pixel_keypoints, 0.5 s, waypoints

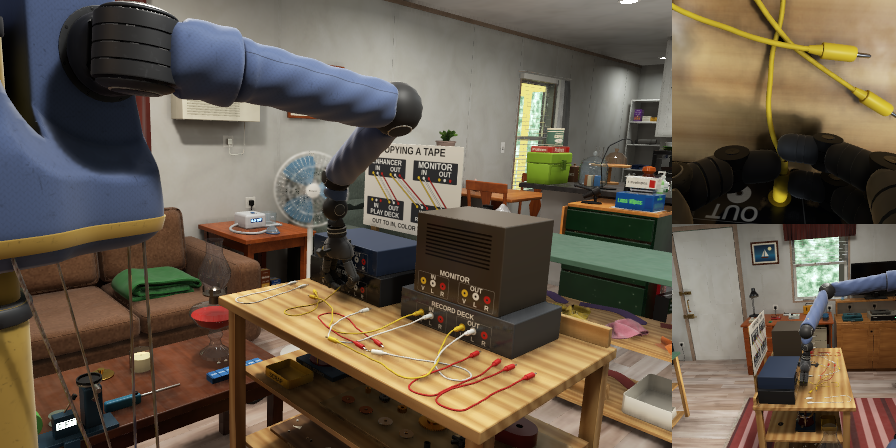R 17 206 1650, 7 96 25, -65 -15 75, 0, tips 0 -13 157, 15 4 159, -15 13 160. Base. Camera 1319, 3 -98 -18

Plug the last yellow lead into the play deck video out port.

R502541500508598494499592505t500489502i500518501m500510501 B500500500
